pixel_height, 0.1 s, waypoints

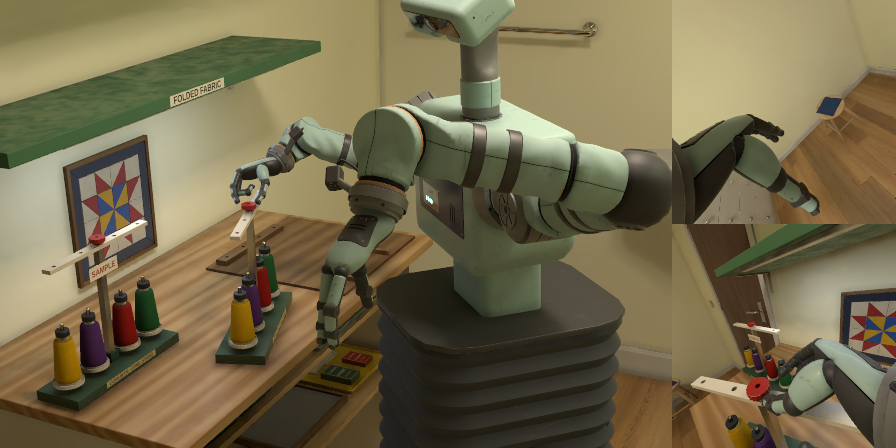R -202 664 1970, -11 56 -82, -99 0 13, 19, tips 13 16 105, 13 58 105, 5 36 62. L -1 478 1005, 0 100 0, 46 0 89, 81, tips 13 10 103, 18 -89 104, 3 -90 105. Base. Camera 948, -1 34 94, 100 3 0

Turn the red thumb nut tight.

R235201284500499500502t500500500i500504501m500500500 L346317471500500499500 B500500500
